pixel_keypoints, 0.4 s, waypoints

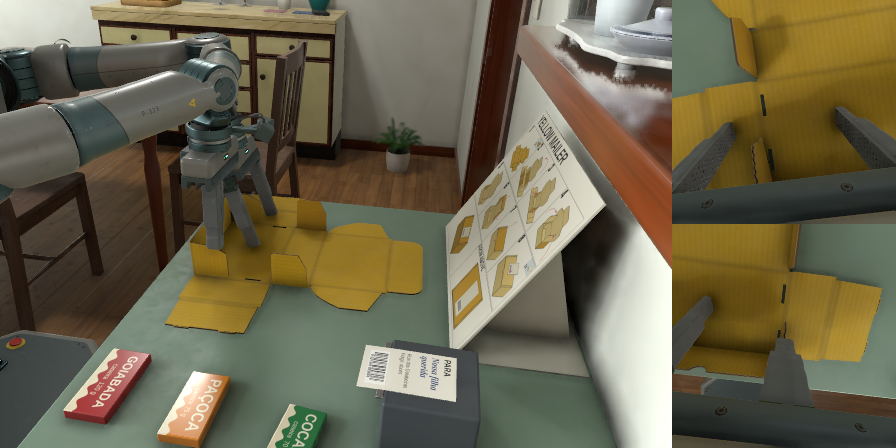R -202 28 953, -5 89 45, -17 44 -88, 0. L -149 0 1144, 28 88 39, -15 44 -88, 128. Base. Camera 541, 4 -89 -45

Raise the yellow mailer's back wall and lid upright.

R415413481424510483420520478 L406427506414535504436485508 B500500500
